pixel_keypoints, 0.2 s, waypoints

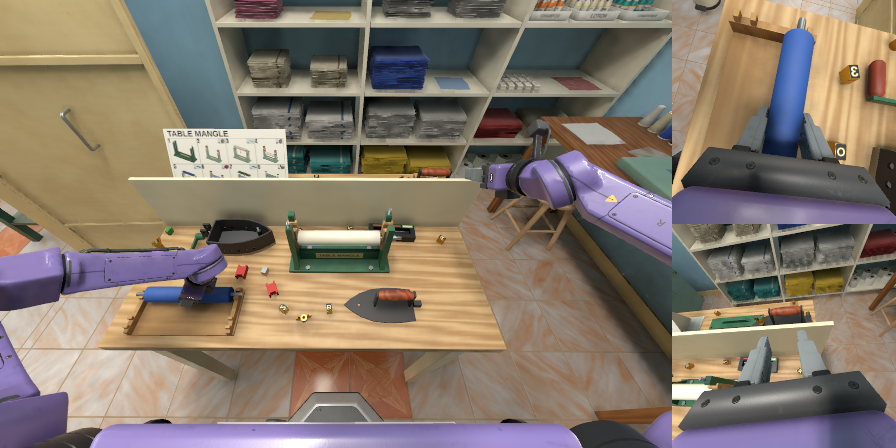R 348 -125 597, -9 -26 96, 99 -9 7, 38. L -421 202 705, -56 54 63, -2 -77 64, 45. Base. Head 0 50. Camera 704, 0 -64 -77

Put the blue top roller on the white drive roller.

R681428500630424500652421500 L360567457355582458347609465 B500500500 E501500
